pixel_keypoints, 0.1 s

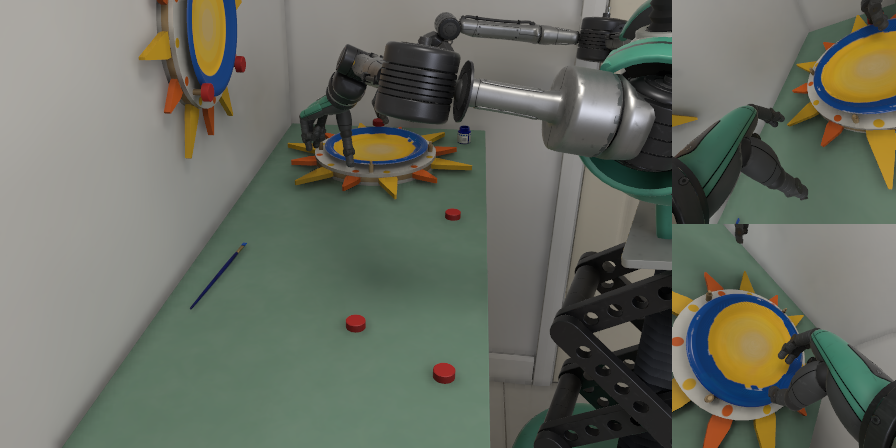R 142 -243 1584, 3 88 47, -100 4 -1, 44, tips 15 18 124, 23 77 125, 7 77 126, -10 40 66, -22 39 60. L -10 -139 1353, 2 88 47, 62 36 -69, 96, tips 15 12 123, 24 -106 124, 6 -106 125, -9 -40 66, -21 -39 60. Base. Camera 603, -3 -89 -46

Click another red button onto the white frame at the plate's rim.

R570275468582354468556355471t500500500i500500500m500500500r500500500l501501499 L492315463514422462476395465t500500500i500500501m500500500r500500500l500500500 B500500500
